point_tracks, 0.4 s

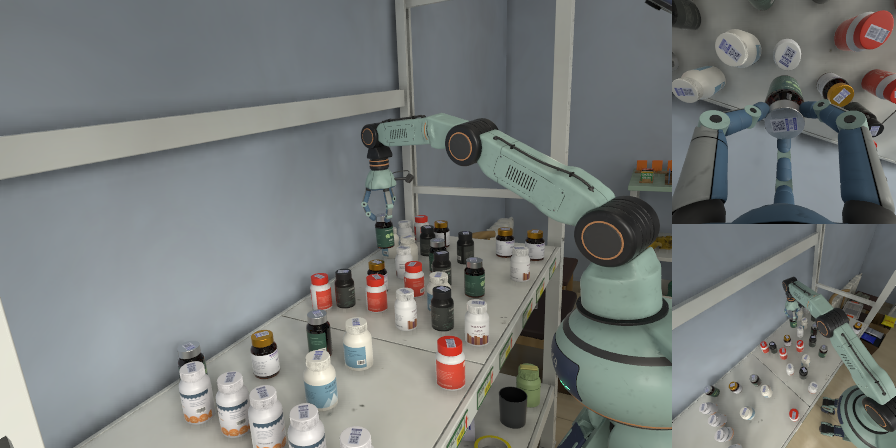R 147 -25 1514, 10 96 27, -65 26 -71, 40, tips 0 -27 146, 25 14 146, -24 14 146. Base. Camera 601, -8 -96 -27
0: (379.2, 177.2, 1.482)
1: (387.3, 212.5, 1.536)
2: (376.3, 217.3, 1.493)
3: (0.000, -0.027, 0.146)
4: (0.025, 0.014, 0.146)
5: (-0.024, 0.014, 0.146)
base: (0.000, 0.000, 0.000)

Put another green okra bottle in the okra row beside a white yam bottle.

0: (372.0, 203.6, 1.491)
1: (376.9, 238.3, 1.543)
2: (372.3, 242.8, 1.504)
3: (0.000, -0.014, 0.141)
4: (0.009, 0.004, 0.139)
5: (-0.010, 0.006, 0.140)
